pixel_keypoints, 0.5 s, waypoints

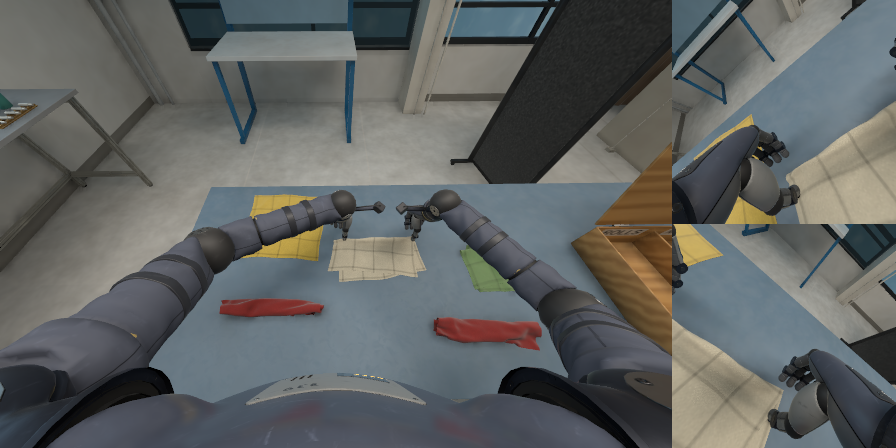R 259 27 775, 1 75 66, -3 -66 75, 41, tips 15 19 124, 21 75 126, 4 75 125, -13 76 122, -28 78 109. L 28 25 773, 0 74 67, 3 67 -74, 41, tips 15 -19 124, 21 -75 125, 4 -75 125, -13 -76 122, -27 -78 109. Base. Head 0 54. Camera 715, 0 -58 -81

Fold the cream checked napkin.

R600507384589553424583523422t500499500i500500500m500500500r500500500l500501500 L493511379494558416494527416t500501500i500500500m500500500r500500500l500500500 B500500500 E500500
